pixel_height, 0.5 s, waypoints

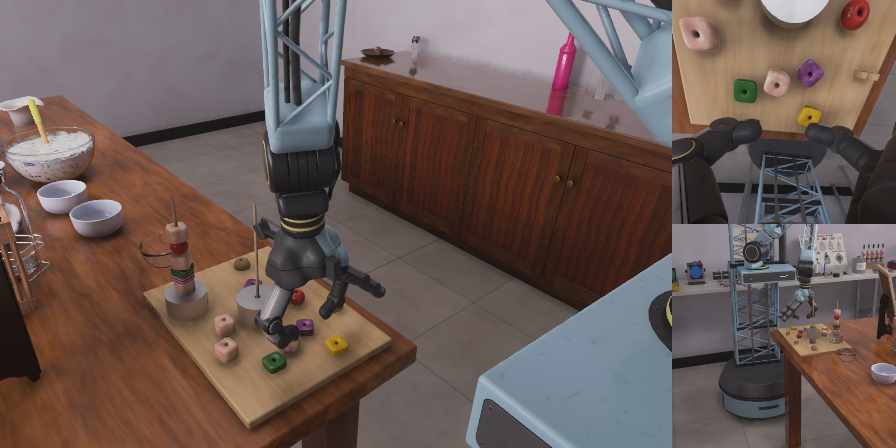R -28 514 614, 5 100 4, 71 -6 70, 46, tips 0 -36 158, 30 125 157, 0 34 160, -30 125 157. Camera 594, 1 48 88, 100 -2 0

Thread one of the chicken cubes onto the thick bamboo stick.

R296315084500571499501t500500500i500499500m500500500r500499500
